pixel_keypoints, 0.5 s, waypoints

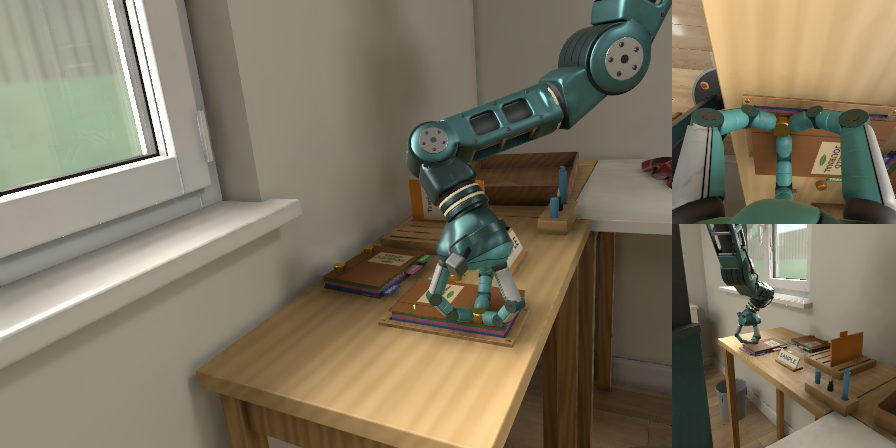R 197 133 715, 13 95 29, -54 -18 82, 17, tips 0 -19 135, 13 8 135, -15 8 134. Base. Camera 374, -12 -95 -28

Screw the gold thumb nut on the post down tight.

R636521499654650497627638499t500497500i502501500m498501500 B500500500
